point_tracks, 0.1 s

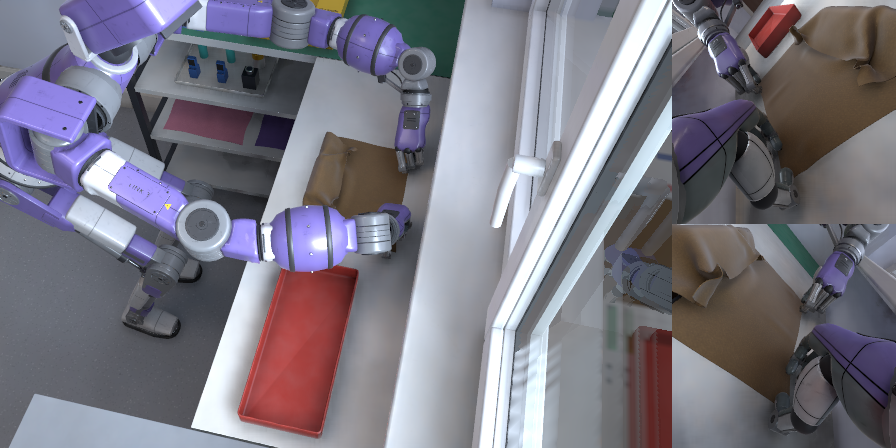R 117 35 1428, 20 55 81, 29 -82 49, 15, tips 16 26 106, 17 68 107, 7 43 74, -10 41 66. L 165 -138 1541, 18 60 78, 24 -80 55, 15, tips 17 -26 106, 17 -69 108, 6 -43 74, -10 -40 66. Camera 1970, 1 -55 -84
0: (383.1, 207.2, 1.330)
1: (389.1, 247.3, 1.419)
2: (393.4, 233.0, 1.436)
3: (0.016, 0.026, 0.106)
4: (0.017, 0.068, 0.107)
5: (0.007, 0.043, 0.074)
6: (-0.010, 0.041, 0.066)
10: (403.3, 123.3, 1.447)
11: (410.1, 155.6, 1.551)
12: (407.2, 167.2, 1.531)
13: (0.017, -0.026, 0.106)
14: (0.017, -0.069, 0.108)
15: (0.006, -0.043, 0.074)
16: (-0.010, -0.040, 0.066)

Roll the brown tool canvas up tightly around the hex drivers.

0: (383.4, 206.4, 1.335)
1: (389.7, 245.3, 1.425)
2: (393.3, 233.2, 1.440)
3: (0.017, 0.028, 0.106)
4: (0.017, 0.063, 0.108)
10: (402.8, 125.7, 1.448)
11: (409.4, 158.6, 1.550)
12: (406.9, 168.7, 1.533)
13: (0.018, -0.029, 0.107)
14: (0.018, -0.064, 0.108)
16: (-0.010, -0.040, 0.065)
